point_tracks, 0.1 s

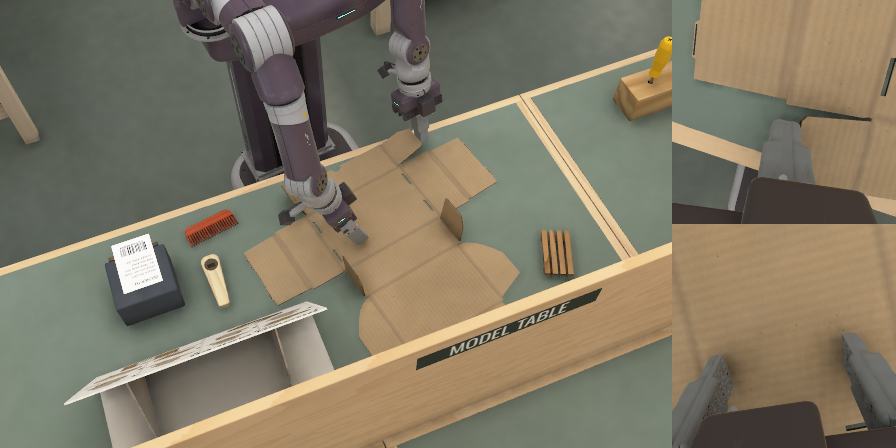R 27 -7 1608, 37 33 87, 47 74 -48, 85. L 185 -196 1693, 18 69 70, -85 47 -25, 0. Base. Camera 1380, -4 -53 -85
0: (326.3, 198.8, 1.504)
1: (336.1, 201.3, 1.633)
2: (360.7, 238.8, 1.582)
10: (414.2, 87.7, 1.610)
11: (416.5, 134.7, 1.691)
12: (424.1, 130.7, 1.696)
base: (0.000, 0.000, 0.000)

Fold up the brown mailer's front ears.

0: (326.6, 201.5, 1.513)
1: (336.2, 203.7, 1.643)
2: (360.8, 241.2, 1.592)
10: (408.0, 86.3, 1.592)
11: (410.6, 133.8, 1.673)
12: (418.3, 129.7, 1.678)
